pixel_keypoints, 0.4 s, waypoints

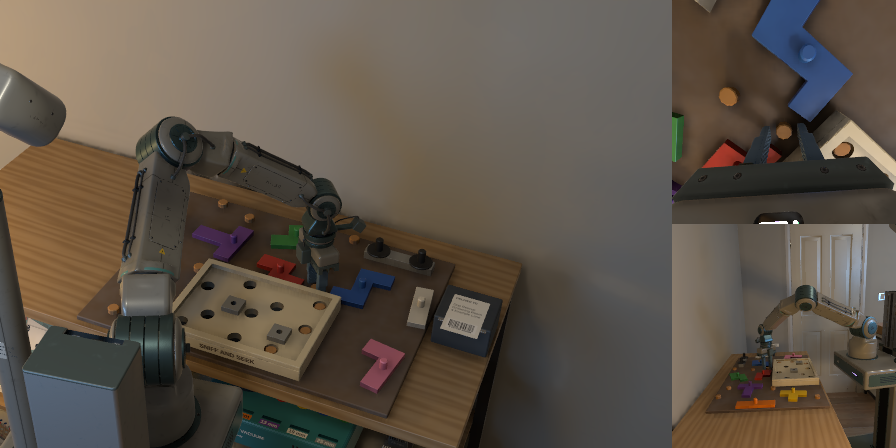R -42 130 2058, -6 80 59, 41 56 -72, 38. Base. Camera 1363, 6 -80 -59

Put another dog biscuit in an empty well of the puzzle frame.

R482523500476581497483597503 B500500500
